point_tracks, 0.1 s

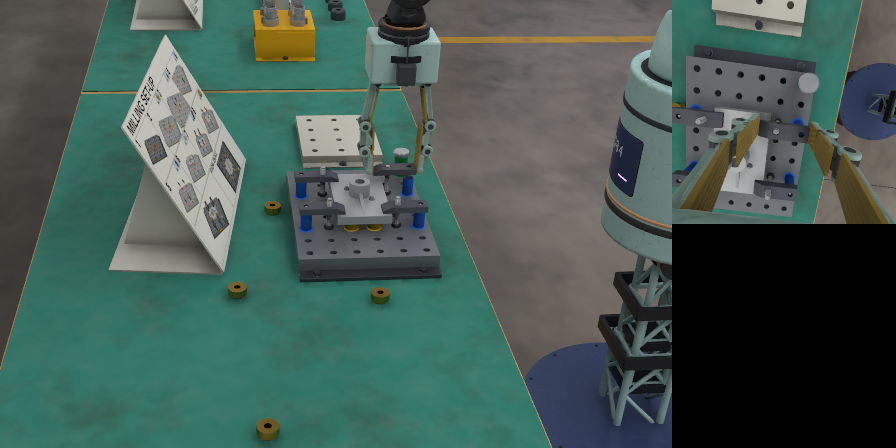R 107 -120 1821, -4 86 50, 99 -2 11, 79. Camera 904, 3 -86 -50
0: (397.7, 97.9, 1.761)
1: (366.6, 158.5, 1.816)
2: (419.6, 157.8, 1.827)

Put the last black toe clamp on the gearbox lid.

0: (397.2, 101.2, 1.764)
1: (368.8, 161.6, 1.820)
2: (416.6, 160.9, 1.829)
